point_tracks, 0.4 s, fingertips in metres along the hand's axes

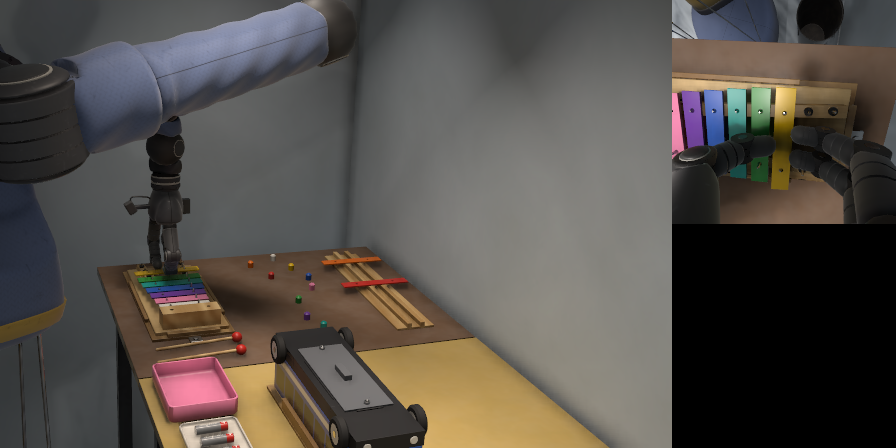R -357 98 1859, -4 97 24, -37 -24 90, 15, tips 0 -21 159, 15 17 161, -15 17 160. Base. Camera 719, 6 -95 -31
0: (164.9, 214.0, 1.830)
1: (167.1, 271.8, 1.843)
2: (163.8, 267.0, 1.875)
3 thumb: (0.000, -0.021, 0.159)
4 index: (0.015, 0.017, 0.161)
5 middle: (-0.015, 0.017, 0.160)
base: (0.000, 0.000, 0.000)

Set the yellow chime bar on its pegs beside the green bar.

0: (164.8, 216.0, 1.831)
1: (166.2, 272.8, 1.851)
2: (164.3, 269.9, 1.869)
3 thumb: (0.000, -0.012, 0.154)
4 index: (0.015, 0.009, 0.157)
5 middle: (-0.015, 0.010, 0.156)
